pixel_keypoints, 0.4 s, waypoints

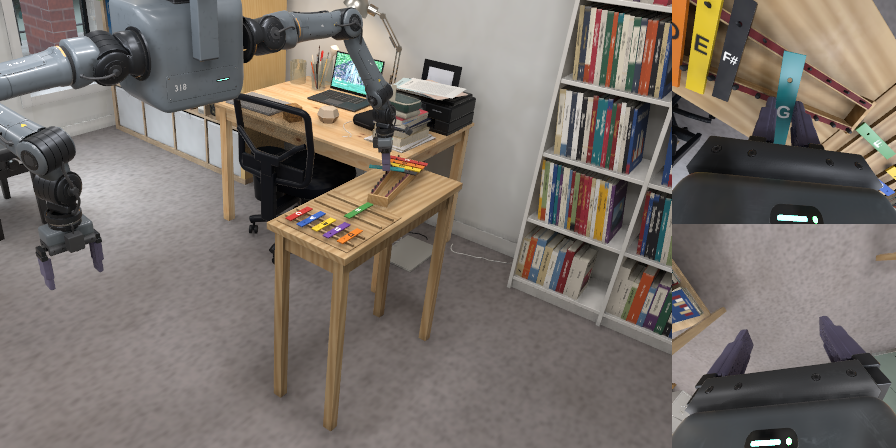R -560 106 1287, -6 87 49, 71 -31 63, 94. L 192 -221 2287, 8 88 47, -14 47 -87, 24. Base. Camera 1808, 6 -87 -49

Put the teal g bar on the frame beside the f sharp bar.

R231499500 L559367521558414521561409516 B500500500
